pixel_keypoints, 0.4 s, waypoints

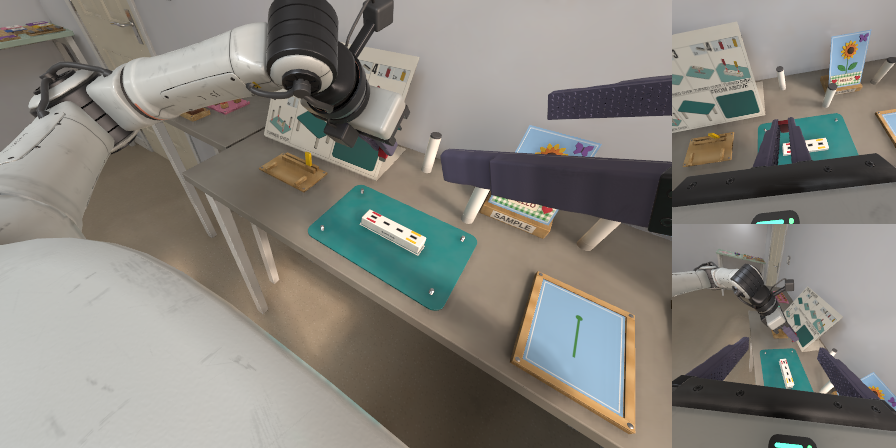R 151 -76 229, -46 -28 84, 83 -47 30, 128. L 83 -137 476, 43 7 90, 79 45 -42, 16. Base. Camera 460, 0 -68 -73

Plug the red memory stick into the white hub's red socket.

R899356492618413495730315496 L518425678544449648536443633 B500500500
